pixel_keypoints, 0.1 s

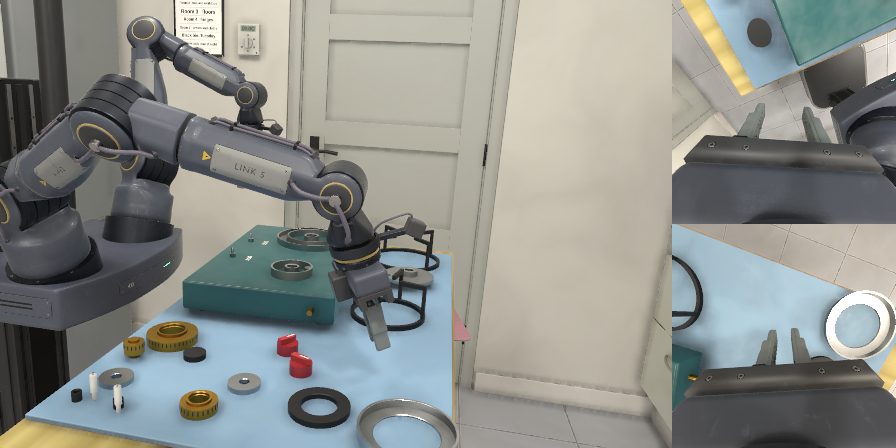R 61 161 765, 25 92 30, 22 25 -94, 20. L -226 -110 1404, -5 97 24, -64 16 -75, 54. Base. Camera 1274, 5 -97 -24

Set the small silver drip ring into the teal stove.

R531585440548690444557712441 L414368500 B500500500
